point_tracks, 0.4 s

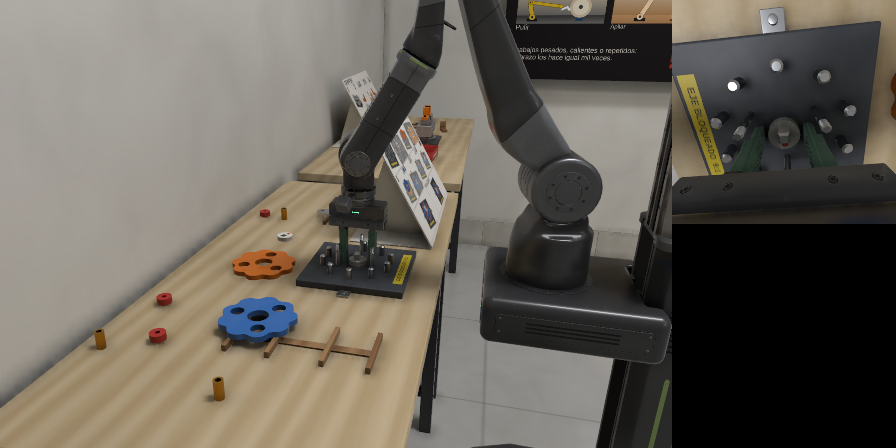R 45 68 1133, 0 93 36, -96 -9 26, 45. Base. Camera 494, 0 -94 -35
0: (357.5, 201.0, 1.090)
1: (372.2, 257.9, 1.125)
2: (341.8, 254.5, 1.141)
base: (0.000, 0.000, 0.000)

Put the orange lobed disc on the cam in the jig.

0: (357.4, 182.5, 1.077)
1: (372.2, 240.6, 1.111)
2: (341.4, 237.4, 1.128)
